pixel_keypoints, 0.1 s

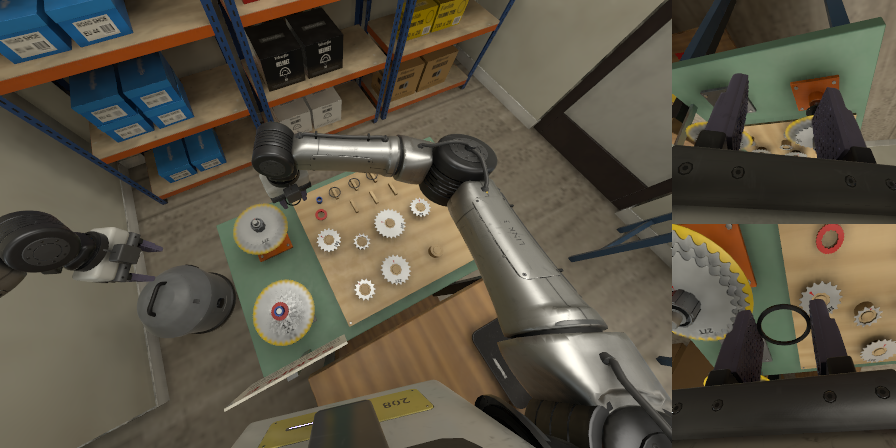R -110 -69 565, 0 36 93, 89 -43 16, 41. L -415 86 492, 17 35 92, -2 -93 36, 55. Base. Camera 692, 0 -36 -93

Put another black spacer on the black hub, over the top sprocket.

R436423496439470498458458495 L245537500
